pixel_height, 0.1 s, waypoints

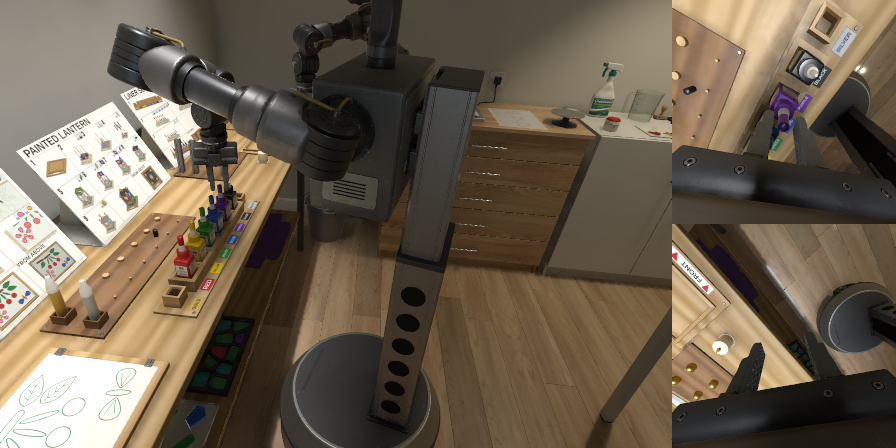R -88 494 1444, 0 100 0, 86 0 -51, 50. L -298 535 1010, 0 100 0, 98 0 18, 25. Base. Camera 668, 3 54 84, 100 -5 0

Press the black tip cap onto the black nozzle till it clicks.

R304122174500500500500 L217178155500501500500 B500500500
